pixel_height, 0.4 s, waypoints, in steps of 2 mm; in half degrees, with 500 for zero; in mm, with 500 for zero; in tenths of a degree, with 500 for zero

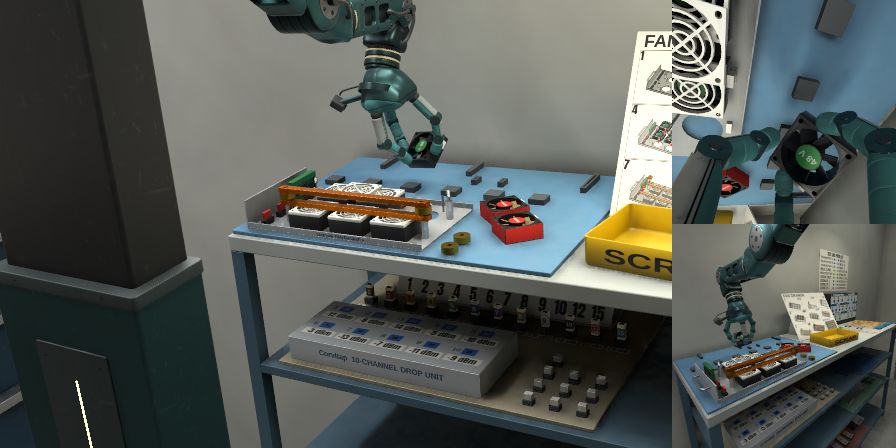R 80 473 1593, 28 96 5, 70 -24 67, 48, tips 0 -13 152, 37 21 154, -36 21 154. Base. Camera 1444, -4 35 94, 99 11 0

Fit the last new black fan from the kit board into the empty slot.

R419159485446410500485t500500500i494496499m507495499 B500500500
